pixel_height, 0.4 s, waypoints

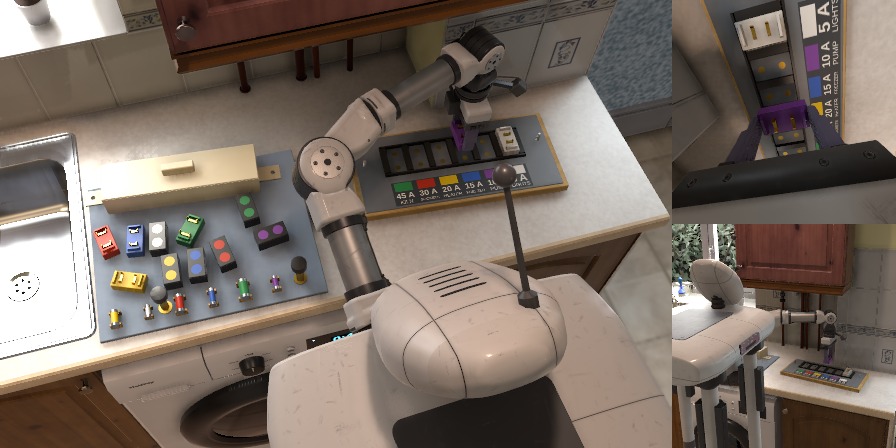R 241 1149 896, 1 100 -1, 19 -1 -98, 61. Base. Camera 1252, -1 86 51, 100 1 0

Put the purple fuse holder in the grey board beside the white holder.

R487130080500501500495
